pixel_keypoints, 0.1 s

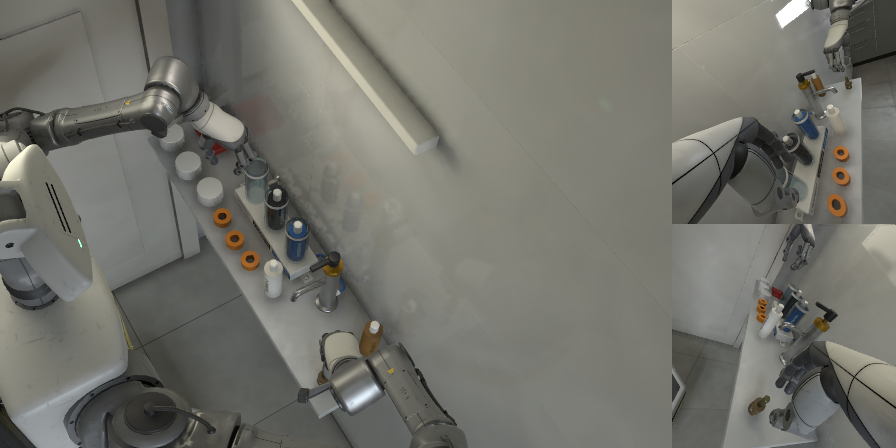R -10 282 1562, -8 50 86, -9 -87 49, 30, tips 15 28 134, 26 73 135, 7 73 135, -11 43 69. L -228 -126 1652, -9 50 86, -97 -23 4, 36, tips 14 -24 134, 25 -77 136, 7 -76 135, -11 -43 71. Base. Camera 1600, 8 -50 -86

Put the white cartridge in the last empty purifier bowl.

R506682475499742474502692480t498490500i500510500m500510500r500501501 L400390491388434493415449490t500500500i500500500m500501500r500500500 B500500500
